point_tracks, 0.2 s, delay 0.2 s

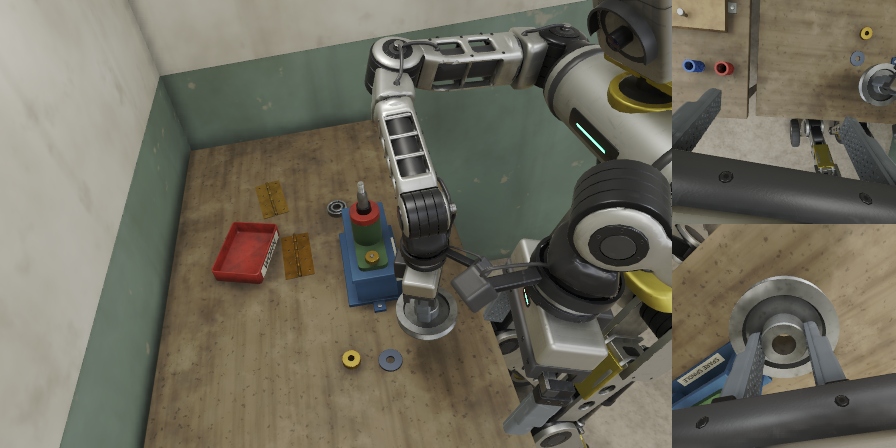R 147 129 853, 14 69 71, -28 72 -64, 37. L 167 136 511, -14 68 72, 4 -72 69, 110. Base. Camera 1648, -14 -69 -71
0: (424.0, 255.0, 0.768)
1: (428.4, 288.5, 0.871)
2: (422.3, 316.8, 0.835)
10: (561.0, 289.8, 0.425)
11: (494.5, 306.9, 0.556)
12: (518.9, 428.2, 0.466)
base: (0.000, 0.000, 0.000)

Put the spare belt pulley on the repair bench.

0: (444.4, 316.2, 0.785)
1: (444.6, 351.7, 0.877)
2: (442.7, 362.4, 0.864)
10: (562.0, 290.0, 0.425)
11: (495.1, 307.0, 0.556)
12: (519.6, 428.3, 0.467)
